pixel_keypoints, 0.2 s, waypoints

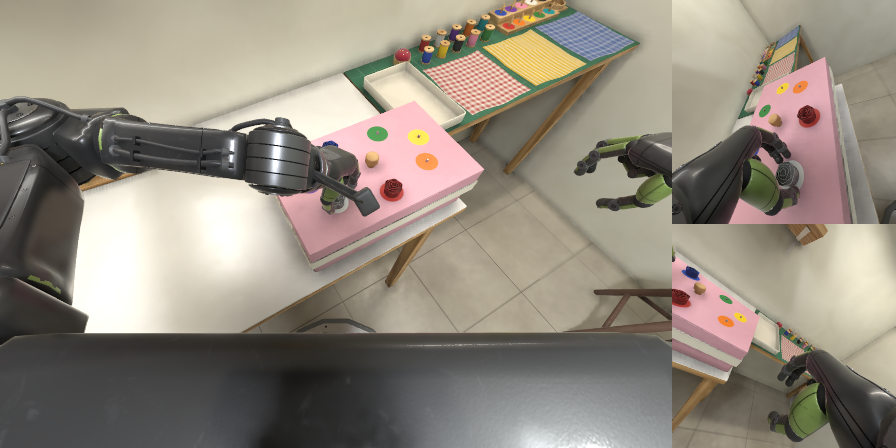R 417 -62 431, -1 22 98, -26 -94 21, 43, tips 15 18 124, 24 76 125, 6 76 125, -10 40 66, -21 39 59. L 5 -50 503, 1 47 88, -51 76 -40, 39, tips 15 -20 124, 24 -73 125, 6 -73 125, -10 -41 64, -22 -40 56. Base. Head 0 62. Camera 569, 0 -47 -88

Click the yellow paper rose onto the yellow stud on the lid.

R853385500768470499748412501t500500500i500500500m500500500r500500500l500500500 L502392500494474502508444498t500499500i500499500m500500500r500500502l500500503 B500500500
